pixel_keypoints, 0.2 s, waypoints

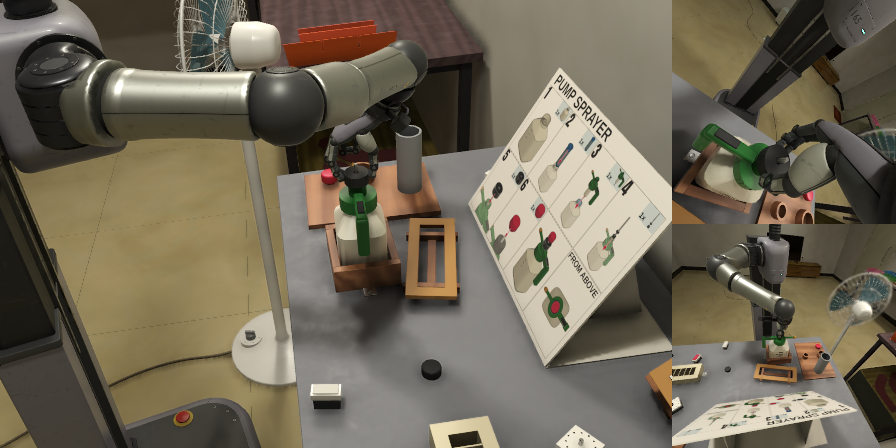R 33 -85 1136, 16 80 57, -97 3 24, 37, tips 13 14 105, 20 64 105, 5 64 105, -8 34 55. Base. Camera 796, -8 -81 -59

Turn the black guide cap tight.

R508324502531425499507421502t500505498i501499499m500499500r500500499 B500500500
